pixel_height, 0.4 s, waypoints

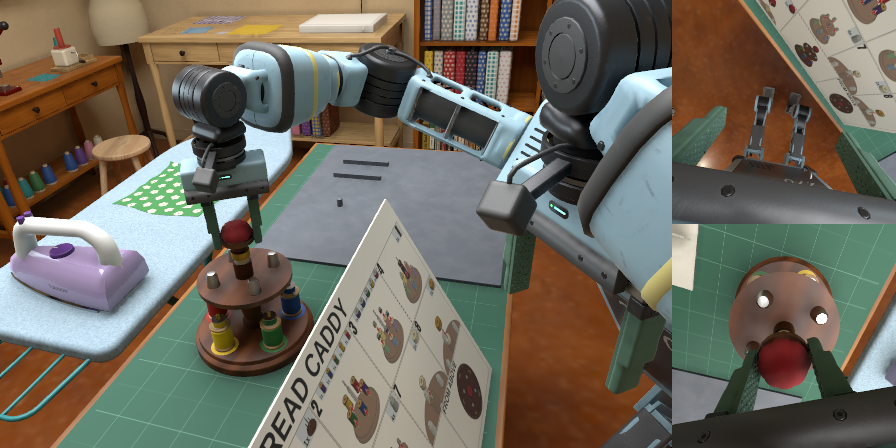R -172 404 653, 0 100 0, -98 0 -20, 47. L 159 293 319, 0 100 0, -33 0 94, 110. Base. Camera 592, -4 52 86, 100 7 0

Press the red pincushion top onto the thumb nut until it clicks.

R236234189501500500518 L564319299 B500500500
